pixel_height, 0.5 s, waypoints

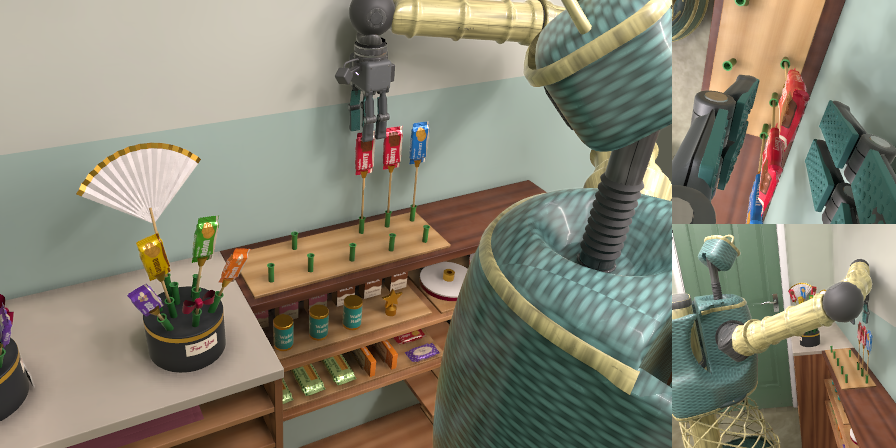R 85 544 1211, 3 100 0, -43 1 90, 46. Camera 815, 2 54 84, 100 -4 0

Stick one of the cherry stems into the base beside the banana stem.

R366140237500500500500
